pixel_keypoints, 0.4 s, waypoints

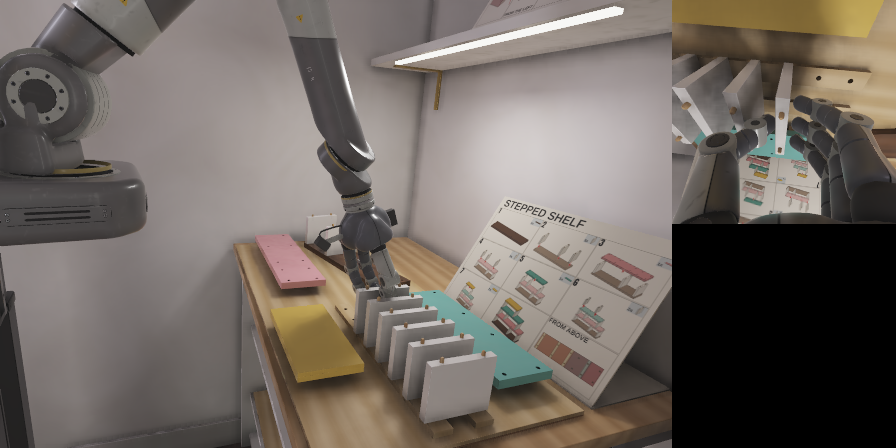R 89 132 796, 26 93 27, -34 -17 92, 19, tips 0 -22 176, 30 20 178, 0 20 178, -30 20 178. Base. Camera 419, 6 -97 -25

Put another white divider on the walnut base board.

R533517485547602509543595487t500506500i500493500m500493501r500493500 B500500500
